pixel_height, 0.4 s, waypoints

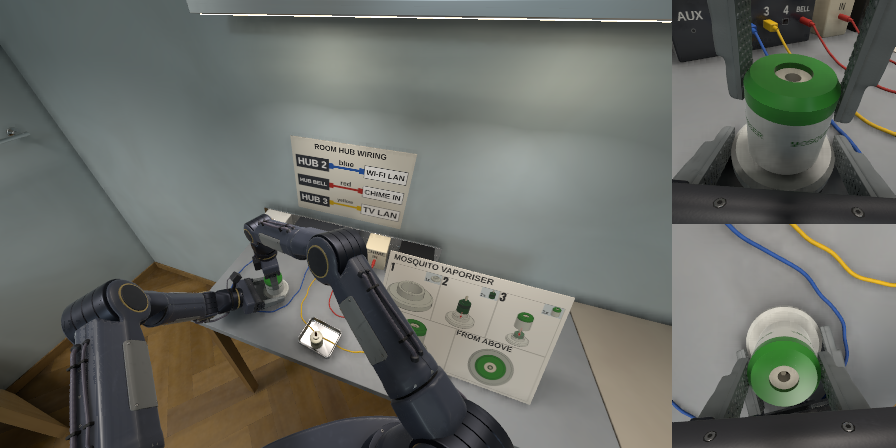R -209 695 520, 0 100 0, 37 0 -93, 59. L -212 752 518, 77 37 52, 56 0 -83, 87. Base. Camera 768, 0 66 75, 100 0 0

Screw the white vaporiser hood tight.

R272278073500605500490 L274288016500499500490 B500500500
